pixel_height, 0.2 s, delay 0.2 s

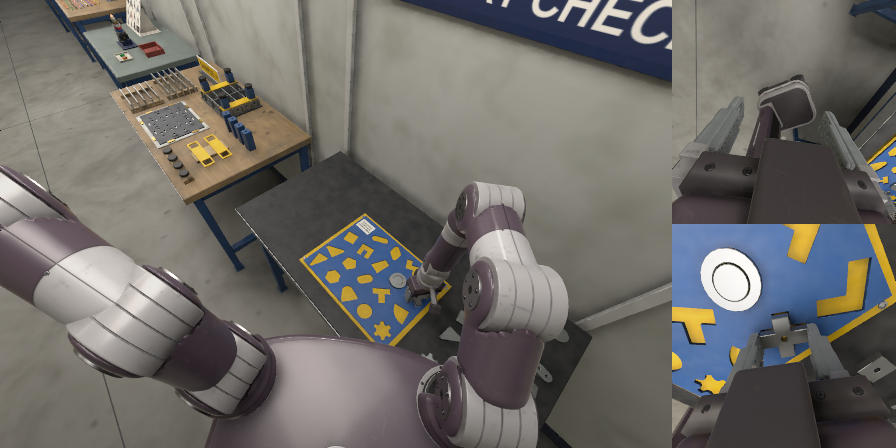R 267 841 331, 0 100 1, 98 0 18, 55. L -426 679 211, 0 100 0, 65 0 76, 94. Base. Camera 874, 0 80 60, 100 0 0

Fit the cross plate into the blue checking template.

R416296028500500500491 L166317195 B500500500
